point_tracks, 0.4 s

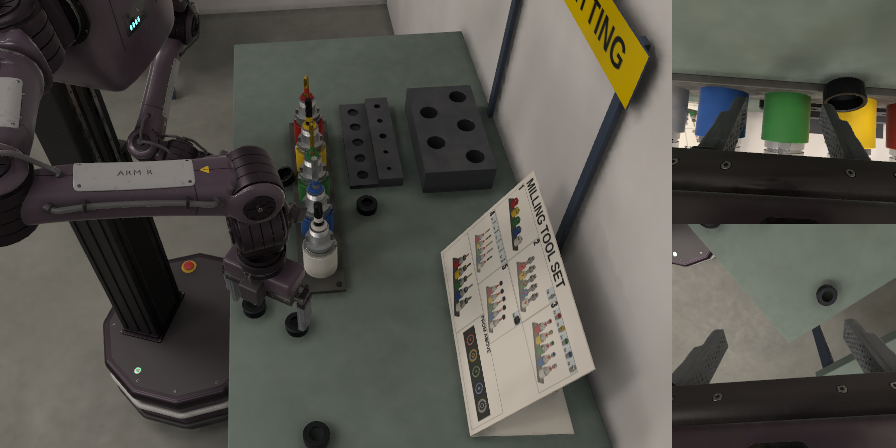R -103 130 1011, 0 63 78, 90 35 -28, 110. L -172 -79 1513, 83 33 45, -4 -77 63, 68. Base. Camera 1174, -1 -63 -78
0: (262.2, 261.3, 0.918)
1: (233.4, 290.3, 1.029)
2: (305.5, 322.1, 0.993)
10: (214.7, 170.8, 1.459)
11: (262.2, 175.7, 1.541)
12: (261.0, 203.6, 1.485)
base: (0.000, 0.000, 0.000)

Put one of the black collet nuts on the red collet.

0: (262.2, 253.8, 0.921)
1: (233.4, 284.2, 1.032)
2: (305.4, 315.5, 0.996)
10: (215.0, 168.4, 1.464)
11: (262.4, 173.7, 1.546)
12: (261.2, 201.2, 1.490)
base: (-0.023, 0.061, 0.003)
